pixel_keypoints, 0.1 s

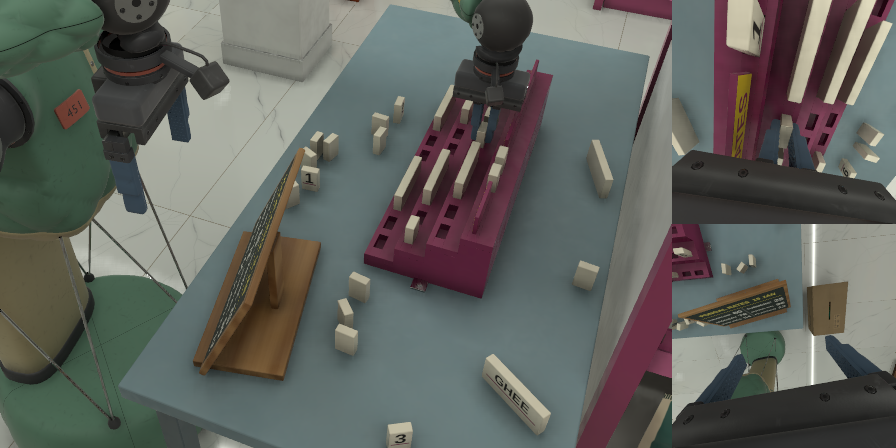R -190 -64 795, -1 71 71, -24 68 -69, 110. L 248 -154 1255, 0 71 70, -93 -26 26, 13. Base. Camera 877, 0 -71 -70

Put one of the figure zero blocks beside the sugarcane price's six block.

R303267500 L655273500631359502658368499 B500500500
